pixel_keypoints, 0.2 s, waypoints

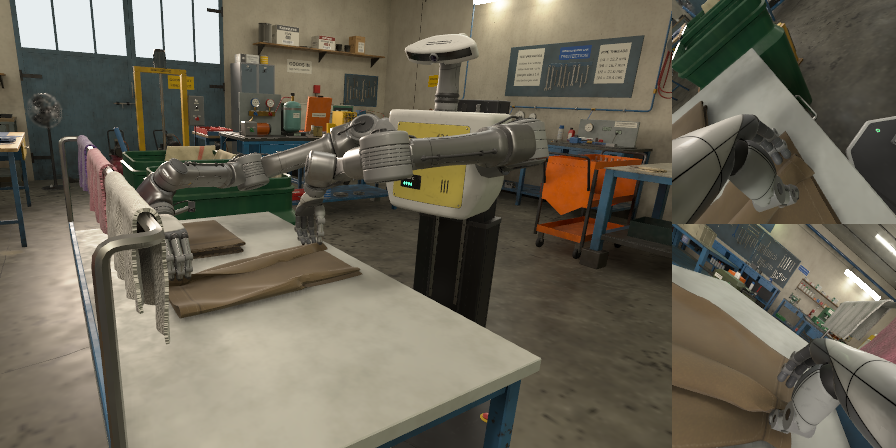R -362 115 1029, 13 99 0, 51 -7 -85, 41, tips 14 22 134, 25 80 135, 6 79 135, -11 80 132. L -61 47 1317, 12 99 0, 51 -6 -85, 39, tips 14 -23 135, 25 -78 136, 7 -79 136, -11 -79 132. Base. Camera 1236, 4 -96 -26

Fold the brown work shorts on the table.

R339496500343571503348572497t500499500i500501500m500502500r500501500 L474463500485521497473522503t500503500i500497500m500498500r500498500 B500500500
